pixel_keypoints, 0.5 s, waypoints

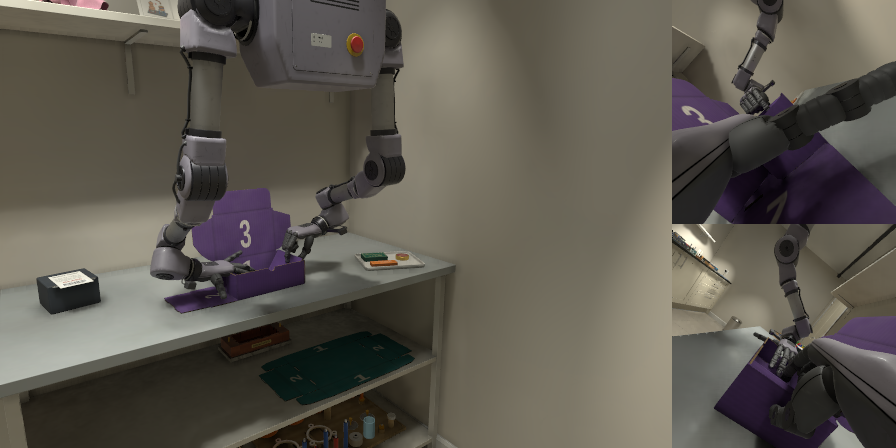R -140 113 1390, -39 92 -11, -69 -36 -62, 10, tips 15 27 123, 22 62 125, 5 43 72, -11 40 64, -27 37 58. L -291 203 1292, 34 79 51, -72 57 -40, 96, tips 122 -1 32, 28 -127 113, 5 -132 118, -18 -127 112, -48 -137 54. Base. Camera 461, 0 -98 -21

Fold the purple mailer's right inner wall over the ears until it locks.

R469504500457558498452555502t501508498i499490497m500500496r500501497l500501498 L380562497384627497416588497t500501500i500500500m500499500r500500500l500500500 B500500500
